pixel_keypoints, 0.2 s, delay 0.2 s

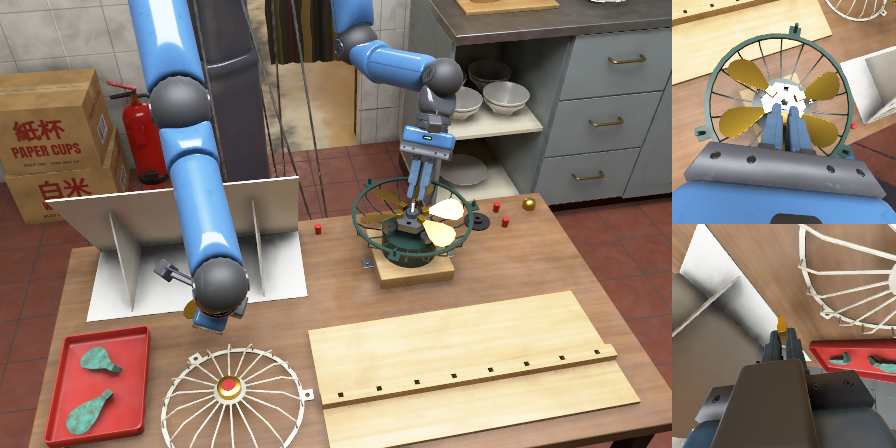R -208 146 1039, -22 28 93, -24 91 -33, 11. L 157 -60 1182, -20 97 14, -94 -23 26, 11. Base. Camera 901, -1 -75 -67

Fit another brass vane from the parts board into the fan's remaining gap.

R381607500380617498377634502 L592366505574454503584457506 B500500500
